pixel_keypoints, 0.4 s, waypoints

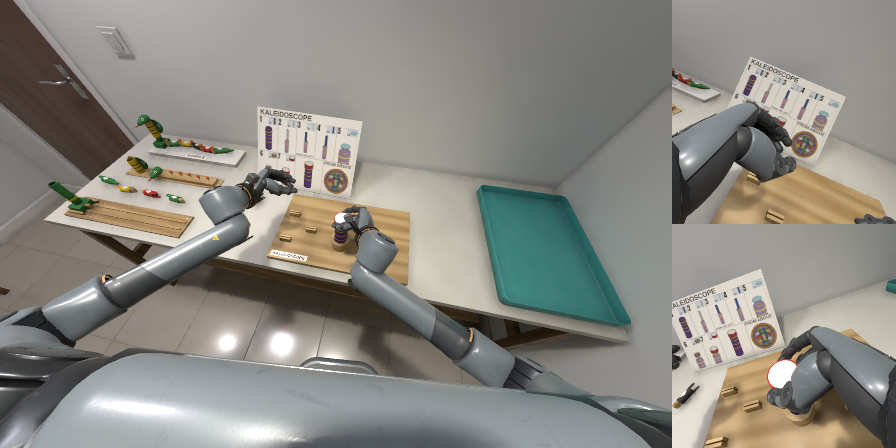R 18 -12 683, -66 2 75, 59 -59 55, 25, tips 19 18 123, 26 73 125, 6 46 63, -14 43 56. L -134 -114 672, 77 11 63, 34 76 -55, 16, tips 17 -31 124, 25 -64 125, 6 -63 124, -13 -40 66. Base. Head 5 54. Camera 706, 0 -59 -81

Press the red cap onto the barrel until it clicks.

R535490499501497505508489494t504534490i497469489m500500500r500500500 L415428499456446503453437496t500500500i500500500m500500500r500500500 B500500500
